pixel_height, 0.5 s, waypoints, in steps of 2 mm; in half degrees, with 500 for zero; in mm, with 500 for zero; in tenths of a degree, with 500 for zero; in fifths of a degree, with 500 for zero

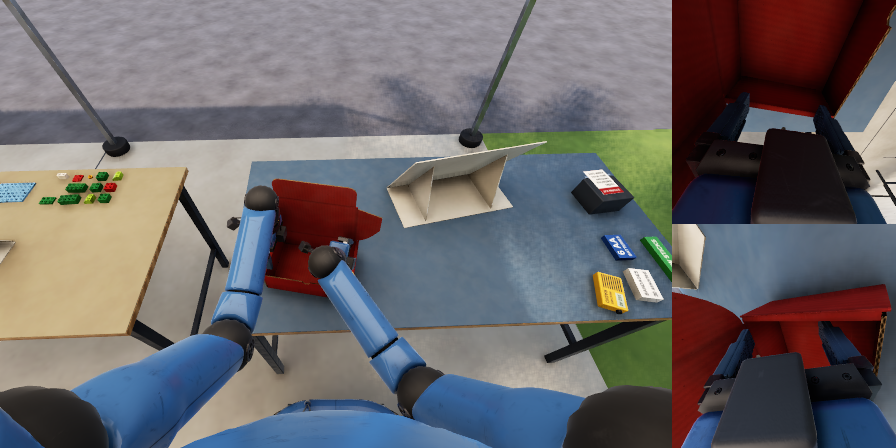R 26 782 443, 22 83 51, -22 55 -81, 94. L -185 762 462, -5 100 1, -16 0 -99, 94. Base. Head 0 54. Camera 1634, 0 81 59, 100 0 0

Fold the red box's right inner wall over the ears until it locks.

R347258426499499496501 L273252427500500500501 B500500500 E501500
